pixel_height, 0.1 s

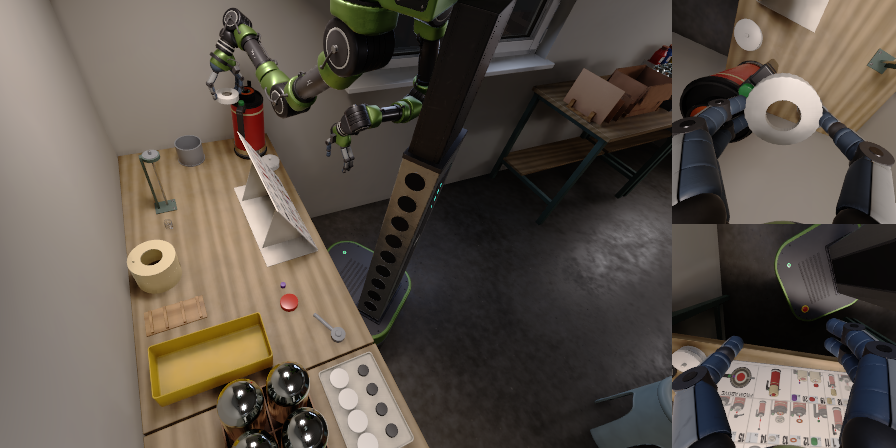R 100 872 1113, 0 100 0, 64 0 -77, 92, tips 0 -55 146, 12 54 147, -12 54 147. L -329 703 1239, -1 100 0, -73 -1 -69, 76, tips 0 47 145, 12 -47 146, -12 -46 146. Base. Camera 1041, 8 74 67, 99 -11 0

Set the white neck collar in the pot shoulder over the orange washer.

R336160169500500500501t500500500i500500500m500500500 L236081346501506500485t500476497i500521498m500520498 B500500500
